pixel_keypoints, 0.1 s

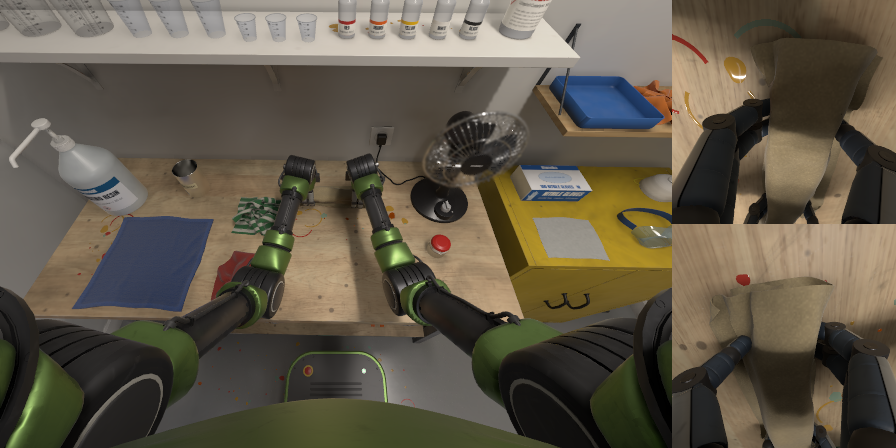R 77 -96 947, 0 53 85, -6 85 -53, 54, tips 0 -42 146, 12 29 147, -12 29 147. L -95 -93 946, 1 53 85, 5 -85 53, 44, tips 0 50 145, 12 -11 147, -12 -12 147. Base. Head 0 58. Camera 1677, 0 -53 -85

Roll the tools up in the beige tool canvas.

R522427503520451498520470506t500501500i500494499m500498499 L470428502474454497473470505t500487500i500509497m500509497 B500500500
